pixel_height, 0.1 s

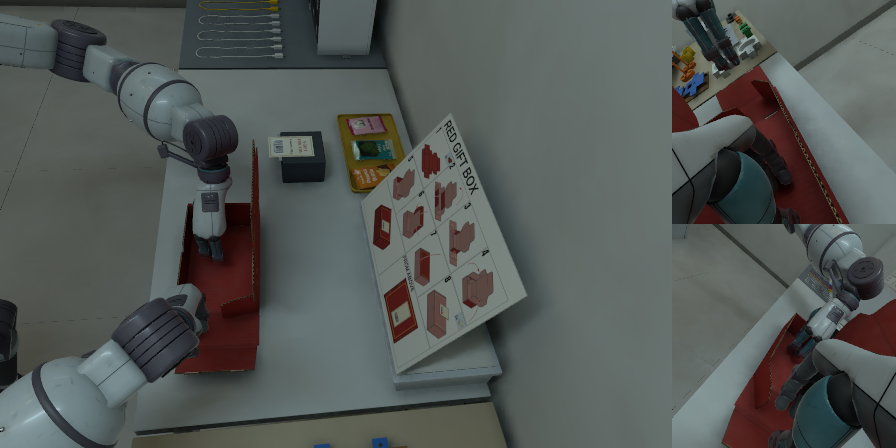R -191 837 403, 12 99 0, -10 1 100, 25, tips 21 35 153, 30 81 155, 6 81 155. L -208 917 684, -3 98 20, -12 -20 97, 31, tips 21 -32 154, 30 -84 155, 6 -84 154. Base. Camera 953, 6 77 63, 100 -8 0

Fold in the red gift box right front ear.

R170332099502501494499i500500500 L212242021501500501499t500500500i500499500m500500500 B500500500
